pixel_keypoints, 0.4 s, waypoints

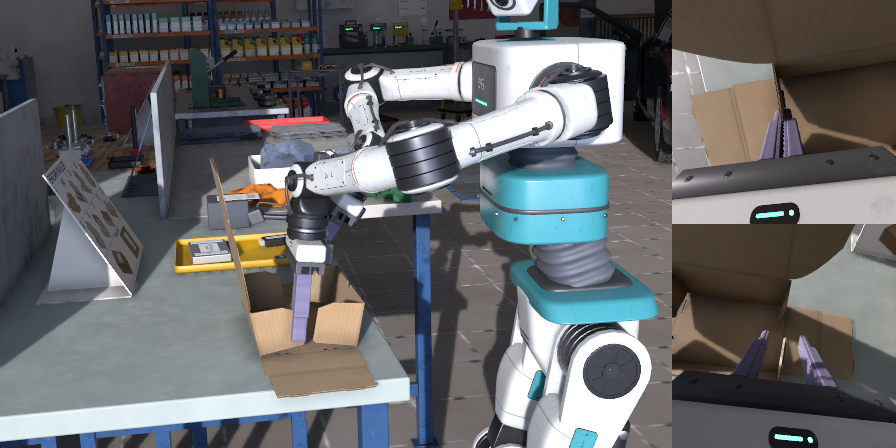R -66 80 1757, -54 84 8, -19 -21 96, 50. L -63 182 1530, -9 98 20, -19 -21 96, 2. Base. Camera 1355, -4 -97 -22

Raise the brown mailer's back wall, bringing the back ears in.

R485513502455599502449583502 L467569501462668503463677500 B500500500
